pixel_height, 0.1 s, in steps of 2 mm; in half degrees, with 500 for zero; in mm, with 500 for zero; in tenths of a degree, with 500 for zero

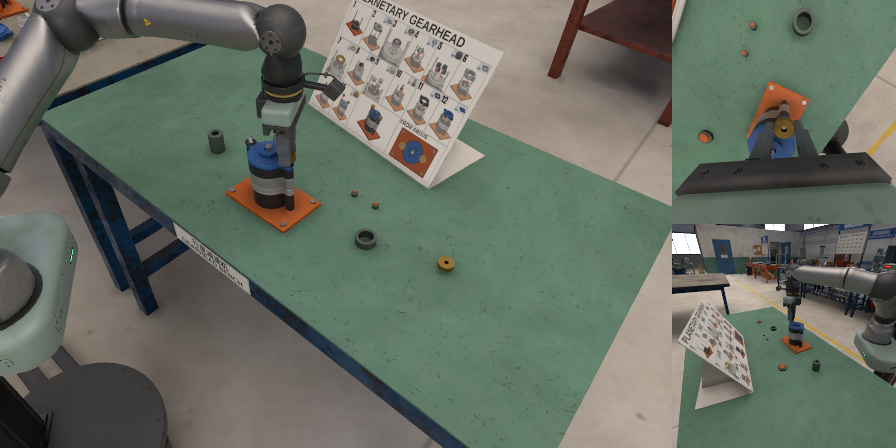R -73 544 721, 0 100 0, -18 0 -98, 29. Base. Camera 1509, 2 71 71, 100 -3 0

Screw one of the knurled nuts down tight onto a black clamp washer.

R286153482500500500515 B500500500
